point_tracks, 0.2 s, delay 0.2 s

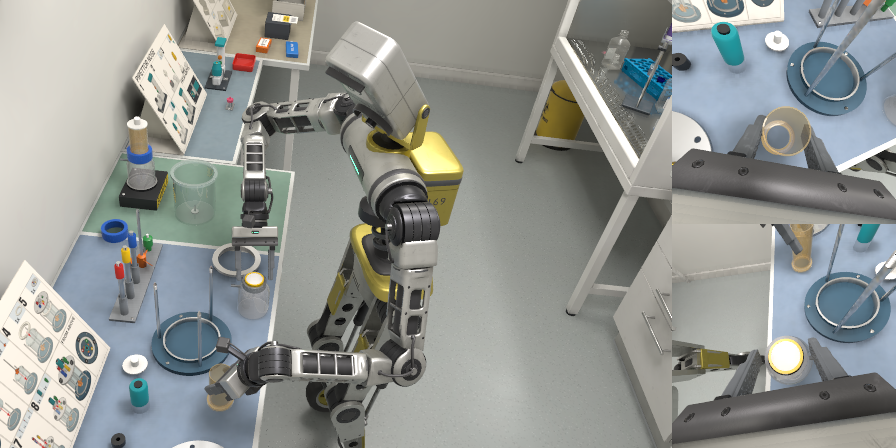R -200 127 1594, 0 100 0, -98 0 -19, 66. L -252 340 1405, -64 33 70, 52 -49 70, 50. Base. Camera 2048, 12 -77 -63
0: (253.7, 225.7, 1.594)
1: (271.3, 274.1, 1.602)
2: (236.1, 274.7, 1.586)
10: (248.9, 370.3, 1.321)
11: (229.2, 368.8, 1.429)
12: (208.3, 390.3, 1.380)
base: (0.000, 0.000, 0.000)

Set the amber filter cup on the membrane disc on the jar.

0: (253.3, 220.0, 1.594)
1: (274.1, 268.5, 1.604)
2: (232.1, 268.9, 1.585)
10: (249.4, 365.1, 1.314)
11: (228.8, 364.8, 1.420)
12: (209.4, 384.7, 1.375)
